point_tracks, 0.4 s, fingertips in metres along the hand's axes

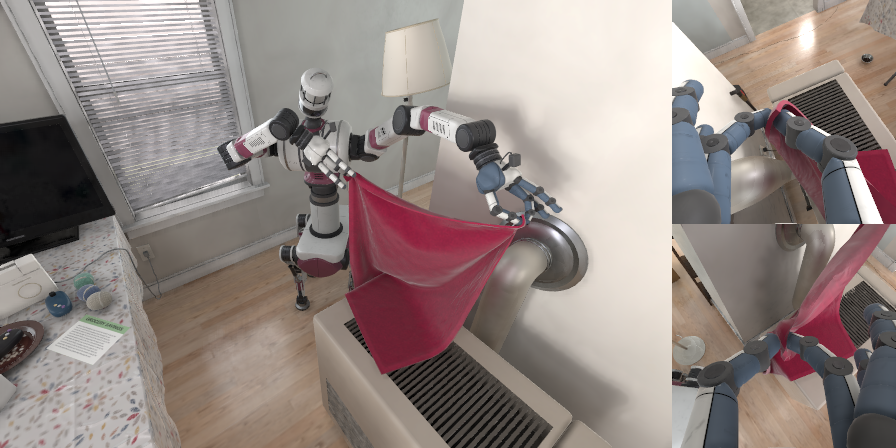R 33 -164 969, 79 55 25, -2 44 -90, 0, tips 0 -12 144, 23 77 145, 0 5 148, -23 77 145. L 420 -9 714, 30 91 -27, -95 31 -1, 0, tips 0 -1 141, 23 -78 145, 0 -16 146, -23 -78 145. Camera 1615, -3 -82 -57
0: (314.4, 147.1, 0.939)
1: (345.4, 169.8, 0.978)
2: (345.5, 171.6, 0.960)
3 thumb: (0.000, -0.012, 0.144)
4 index: (0.023, 0.077, 0.145)
5 middle: (0.000, 0.005, 0.148)
6 ring: (-0.023, 0.077, 0.145)
10: (493.9, 173.9, 0.746)
11: (512.6, 220.6, 0.714)
12: (520.9, 217.9, 0.714)
13 thumb: (0.000, -0.001, 0.141)
14 index: (0.023, -0.078, 0.145)
15 middle: (0.000, -0.016, 0.146)
16 ring: (-0.023, -0.078, 0.145)

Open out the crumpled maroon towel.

0: (303.5, 153.9, 0.909)
1: (335.2, 179.7, 0.930)
2: (334.2, 181.1, 0.912)
3 thumb: (0.000, 0.002, 0.138)
5 middle: (0.000, -0.019, 0.134)
10: (495.0, 174.1, 0.746)
11: (514.6, 220.5, 0.711)
12: (522.6, 217.8, 0.712)
13 thumb: (0.000, -0.022, 0.126)
15 middle: (0.000, 0.024, 0.120)
16 ring: (-0.023, -0.077, 0.146)
